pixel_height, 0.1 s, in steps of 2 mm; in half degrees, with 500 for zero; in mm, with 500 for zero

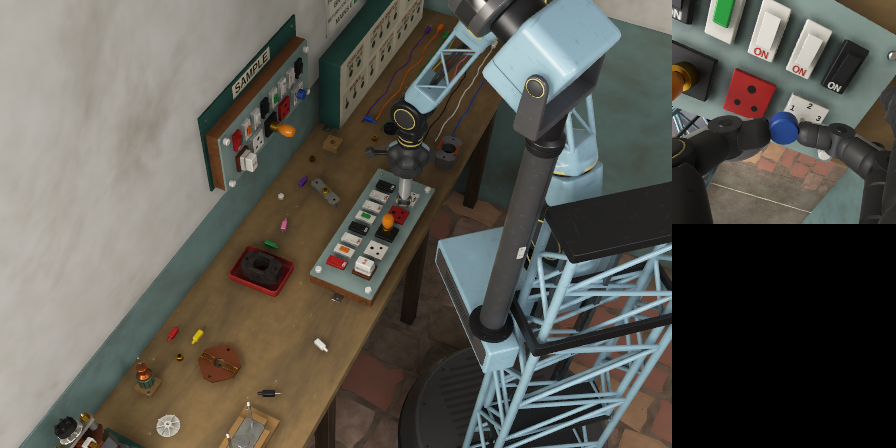R 181 1464 1314, -1 100 -1, 10 1 99, 19, tips 0 -23 157, 30 95 177, 0 20 159, -30 95 176. Camera 2347, 1 77 64, 100 -1 0

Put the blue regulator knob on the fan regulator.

R407190434502511500485t500507497i500500500m500487494r500500500
